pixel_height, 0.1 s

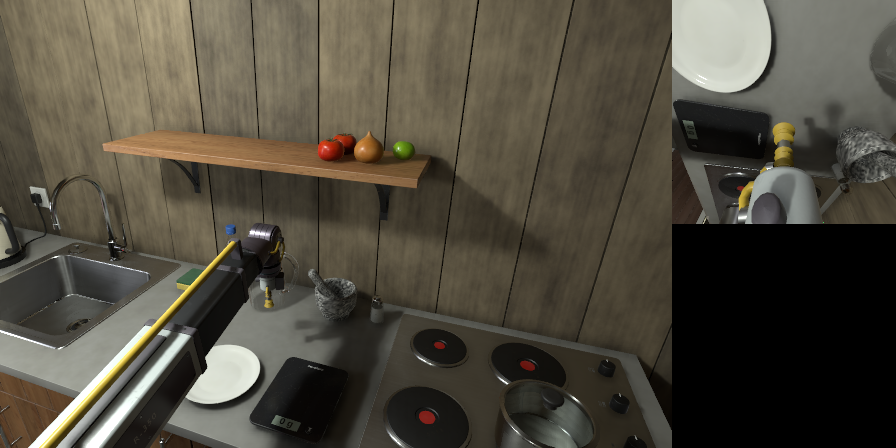R -163 621 896, 0 100 0, -9 0 100, 40. Camera 761, 1 40 92, 100 -2 0

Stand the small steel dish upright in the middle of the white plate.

R250303130501506501500
